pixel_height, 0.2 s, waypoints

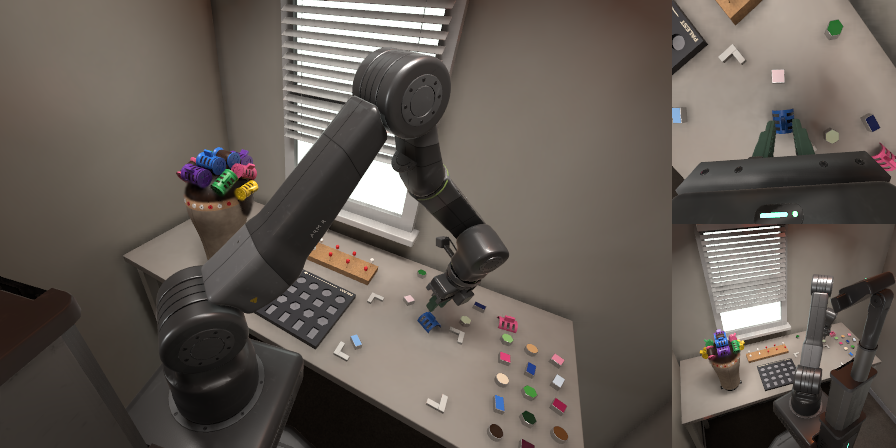R 290 596 553, -12 97 23, 89 0 45, 24. Base. Camera 672, 4 56 83, 100 -6 0

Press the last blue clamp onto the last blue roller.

R435303076500500500500 B500500500
